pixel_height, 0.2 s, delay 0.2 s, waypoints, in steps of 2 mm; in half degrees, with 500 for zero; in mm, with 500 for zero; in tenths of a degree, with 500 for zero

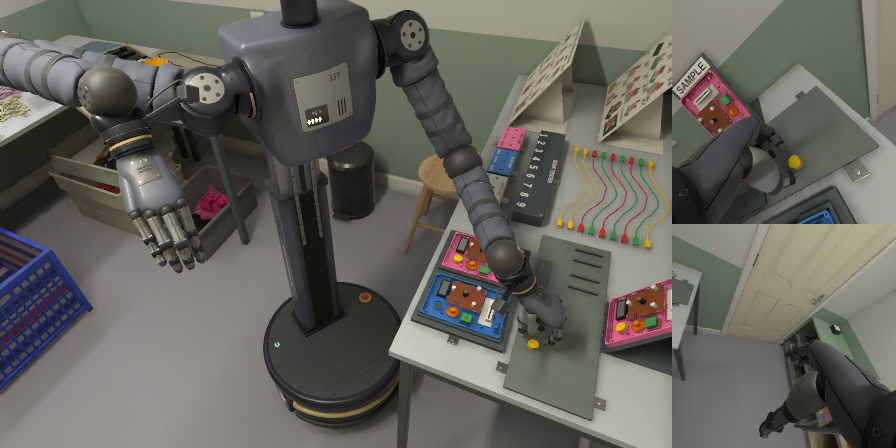R -267 475 504, 0 100 0, 51 0 -86, 96, tips 15 -12 123, 21 106 124, 4 106 125, -13 107 122, -28 104 102. L 370 897 567, 0 100 0, -89 0 45, 15, tips 15 -25 124, 15 -68 125, 6 -43 74, -10 -40 66, -22 -39 59. Base. Camera 1740, -5 68 73, 100 7 0

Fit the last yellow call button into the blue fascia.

R183233633 L534341413500500500501t500500500i500500501m500500500r500500500l500500500 B500500500
